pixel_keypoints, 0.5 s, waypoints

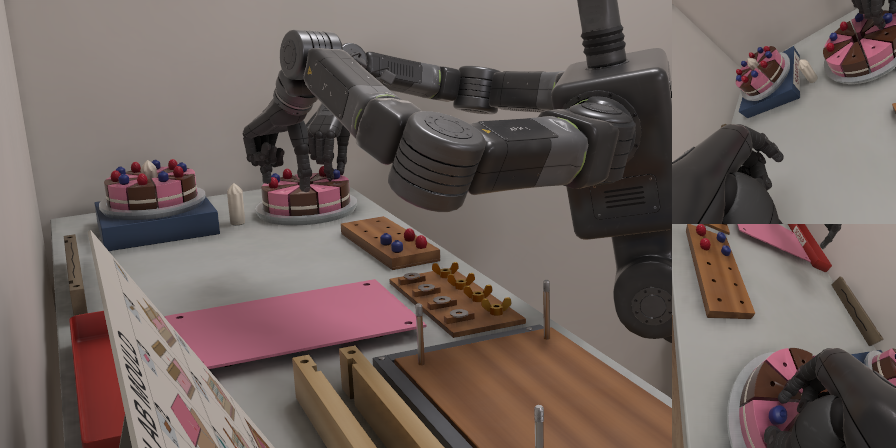R -1 -104 1815, 7 96 28, -46 28 -84, 15, tips 15 26 124, 15 68 126, 6 44 71, -10 40 62, -21 39 58. L -79 -69 1432, 7 96 28, 67 16 -73, 53, tips 15 -1 124, 15 -93 125, 6 -44 74, -10 -40 66, -21 -39 59. Base. Camera 1337, -7 -96 -28

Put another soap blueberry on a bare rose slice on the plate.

R493319495502406496493413493t500500500i501500500m500499502r500501503l500500502 L442317500464436499433427501t500501500i500500500m500500499r500500499l500500500 B500500500
